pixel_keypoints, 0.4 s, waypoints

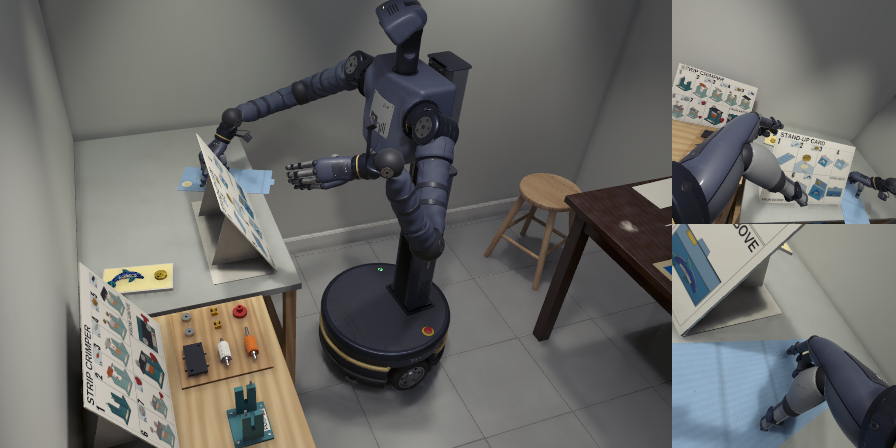R -435 -167 2200, -6 78 62, -67 43 -61, 72, tips 15 -13 123, 15 106 124, 6 44 75, -10 40 66, -21 39 60. L -67 -149 1571, -54 -7 84, 82 -23 52, 96, tips 15 12 123, 21 -106 124, 4 -106 125, -13 -107 122, -28 -104 102. Base. Camera 1257, 5 -79 -62

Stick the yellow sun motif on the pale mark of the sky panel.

R380388502387421503372437504t500501500i500500501m500500500r500500500l499500500 L498411500
